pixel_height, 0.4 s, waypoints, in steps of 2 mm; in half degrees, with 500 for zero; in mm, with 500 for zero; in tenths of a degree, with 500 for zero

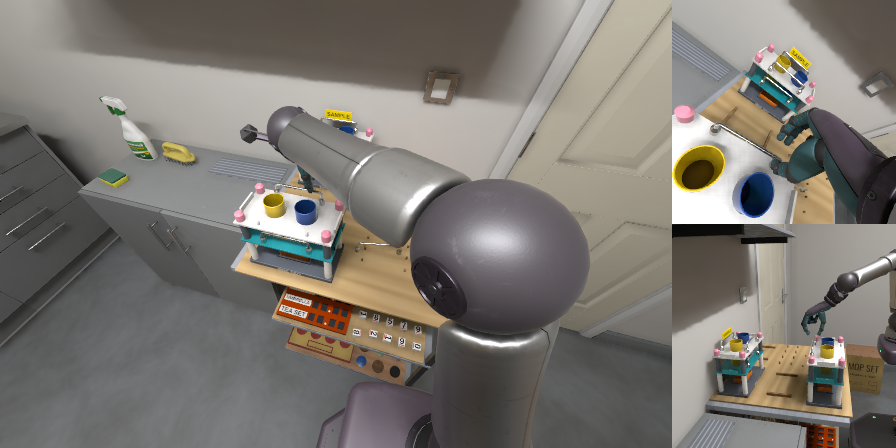R -56 425 518, 0 100 4, 28 -4 96, 30, tips 14 24 125, 24 69 125, 6 69 125, -10 41 64, -22 40 57. Base. Camera 1517, 0 75 66, 100 0 0

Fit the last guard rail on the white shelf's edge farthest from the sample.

R375199529500488499499t500500500i500500500m500500500r500499502l501499502
